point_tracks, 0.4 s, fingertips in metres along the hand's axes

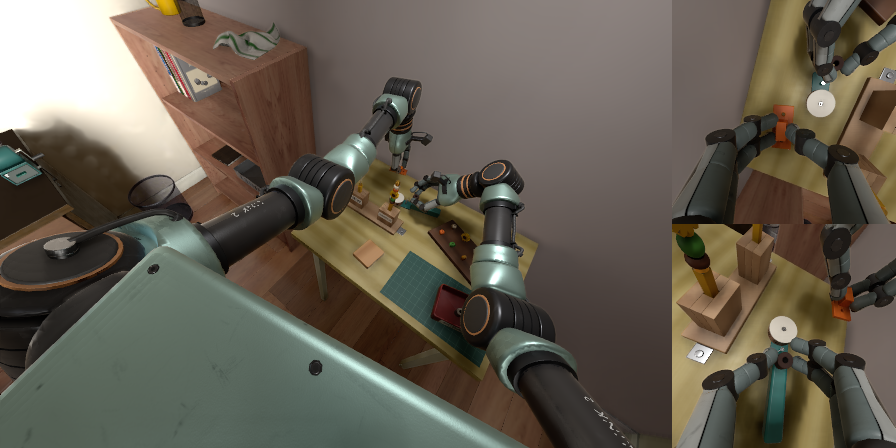R 245 -86 737, -53 5 85, 28 -93 23, 13, tips 0 -15 146, 12 15 146, -12 14 146. L 197 -179 754, 19 50 84, -41 82 -39, 6, tips 0 9 145, 12 -14 147, -12 -15 147. Base. Camera 631, 0 -55 -83
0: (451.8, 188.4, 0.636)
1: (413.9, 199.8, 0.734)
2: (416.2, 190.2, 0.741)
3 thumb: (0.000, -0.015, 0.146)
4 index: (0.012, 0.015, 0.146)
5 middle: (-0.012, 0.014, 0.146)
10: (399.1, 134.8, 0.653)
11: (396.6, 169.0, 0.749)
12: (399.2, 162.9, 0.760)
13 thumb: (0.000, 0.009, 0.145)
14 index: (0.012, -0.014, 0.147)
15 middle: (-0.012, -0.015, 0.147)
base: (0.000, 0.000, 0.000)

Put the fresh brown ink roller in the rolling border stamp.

0: (443.5, 186.7, 0.648)
1: (407.4, 197.7, 0.746)
2: (409.4, 188.9, 0.753)
3 thumb: (0.000, -0.014, 0.144)
4 index: (0.012, 0.016, 0.146)
5 middle: (-0.012, 0.012, 0.146)
10: (399.0, 134.8, 0.653)
11: (396.9, 168.2, 0.750)
12: (398.9, 163.6, 0.758)
13 thumb: (0.000, -0.010, 0.135)
14 index: (0.012, 0.006, 0.139)
15 middle: (-0.012, 0.007, 0.136)
